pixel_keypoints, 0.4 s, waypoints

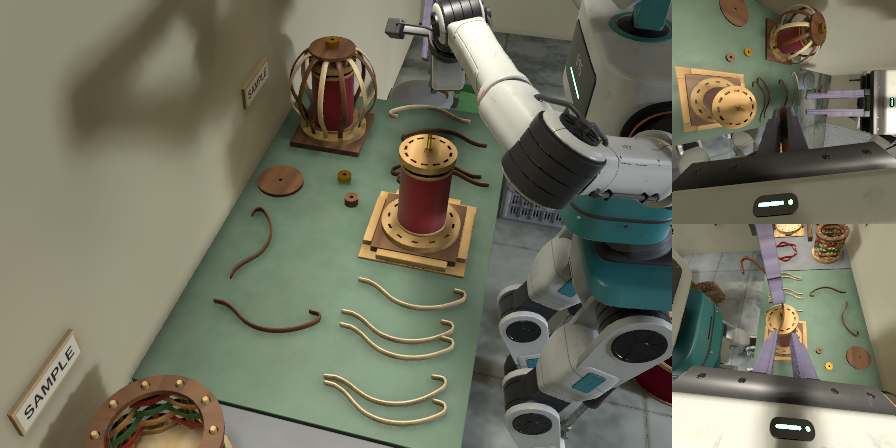R 185 -316 1244, -11 99 2, -93 -11 36, 24. L 175 -259 1173, 3 8 100, 1 -100 8, 11. Base. Camera 958, -1 -73 -68

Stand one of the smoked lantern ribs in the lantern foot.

R613163558613258573598255581 L613215466599274464605288461 B500500500
